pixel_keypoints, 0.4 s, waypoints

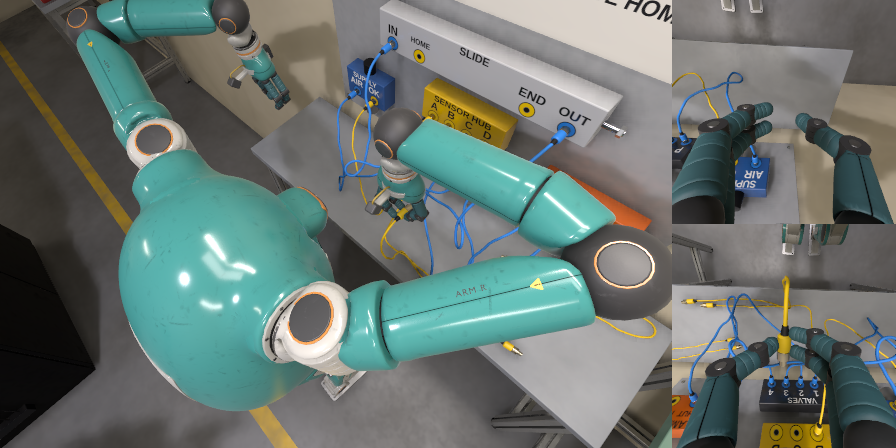R 133 -24 717, 18 44 88, -73 -53 42, 9, tips 0 -14 145, 12 13 146, -12 12 146. L -155 -322 920, 22 40 89, -68 -59 44, 25, tips 0 22 145, 12 -20 146, -12 -21 146. Base. Camera 1675, -13 -49 -86

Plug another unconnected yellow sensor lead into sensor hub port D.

R559375531565434530557427524t500515493i500489495m500488495 L419255500433305502445318498t500500500i500500500m500500500 B500500500
